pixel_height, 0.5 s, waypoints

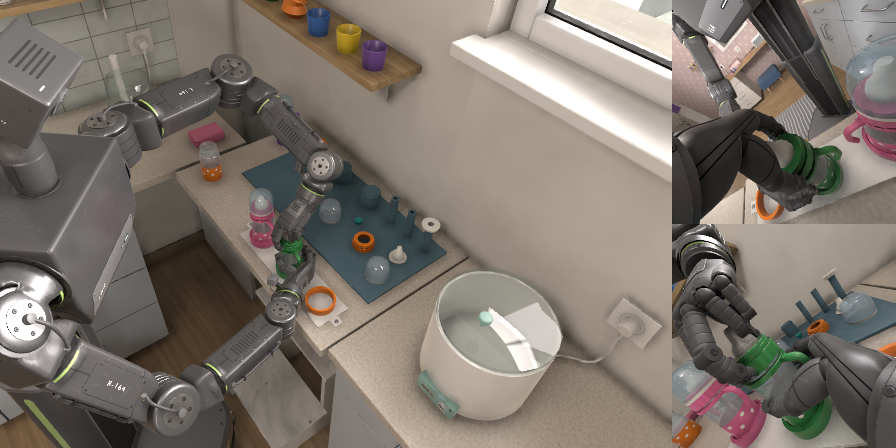R -62 956 820, -43 14 89, 90 0 44, 51, tips 13 8 105, 18 72 105, 3 72 105, -10 72 102, -23 68 91. L -64 908 826, -1 100 0, 70 1 71, 53, tips 13 -7 105, 20 -72 106, 5 -72 105, -8 -35 48, -18 -34 44. Base. Camera 1028, 4 72 69, 100 -5 0

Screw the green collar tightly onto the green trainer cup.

R290252072500500500485t500525496i500488499m500492499r501496500l500500500 L288237120501469500506t500503500i500497500m500497500r500501500l500500500 B500500500
